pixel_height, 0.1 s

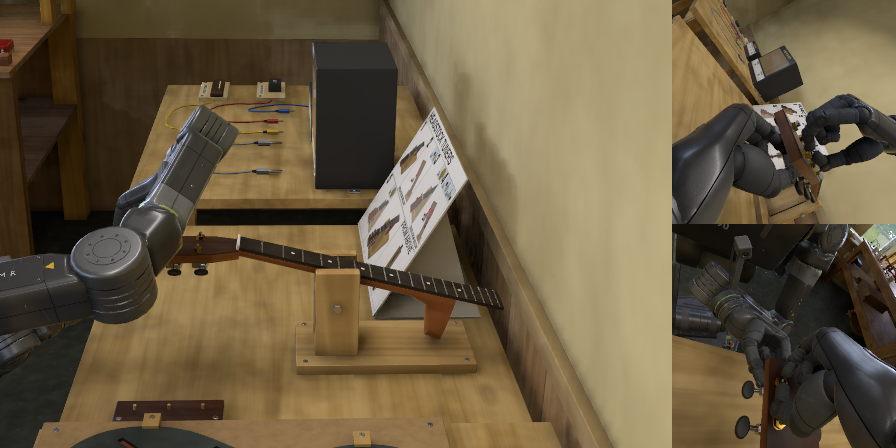R -285 670 1465, 0 100 0, -96 0 29, 1, tips 17 34 106, 18 57 107, 6 43 72, -10 40 64, -22 40 58. L -295 693 1463, 96 -27 6, 6 -1 -100, 5, tips 15 -32 124, 16 -59 126, 7 -45 63, -10 -43 56, -22 -42 51. Base. Camera 865, 1 39 92, 100 -2 0

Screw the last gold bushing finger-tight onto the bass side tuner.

R145249195499557500499t501505498i501495498m500500497r500501498l501500498 L138261176500500500495t507481494i503517494m500500500r500500500l500500500 B500500500
